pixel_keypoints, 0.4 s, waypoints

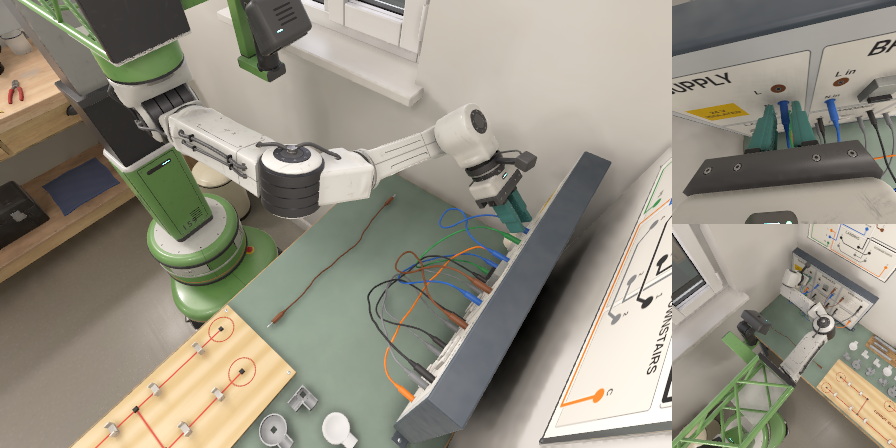R 370 -5 682, 59 78 22, -66 62 -43, 23. Base. Camera 1691, -2 -58 -81

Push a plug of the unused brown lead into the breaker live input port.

R649417497682479496673499496 B500500500
